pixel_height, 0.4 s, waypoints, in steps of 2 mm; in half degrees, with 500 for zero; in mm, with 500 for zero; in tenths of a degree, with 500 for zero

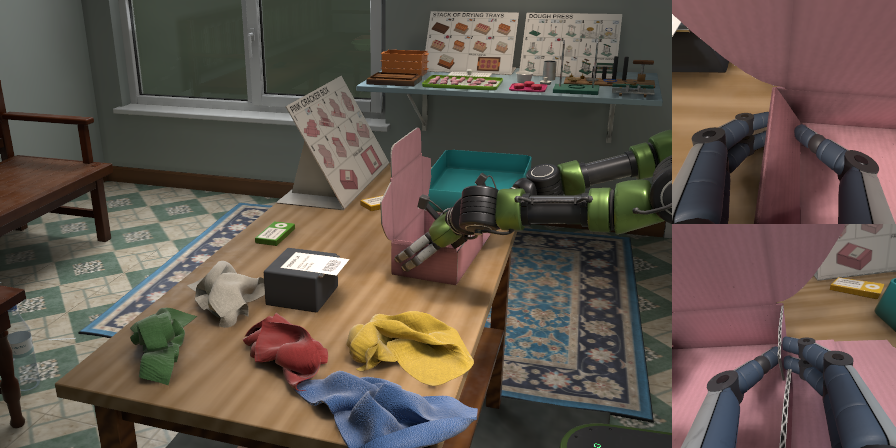R 239 643 1604, -84 41 34, 37 0 93, 0, tips 0 -9 144, 12 5 145, -12 4 144. L 133 648 1432, -68 68 28, 41 3 91, 22, tips 0 19 142, 12 -20 144, -12 -19 144. Base. Camera 1466, -1 37 93, 100 2 0

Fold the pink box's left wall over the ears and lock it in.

R445226409501501503500t500530480i500475487m500480489 L404258408498500508478t500477491i500524492m500524492 B500500500
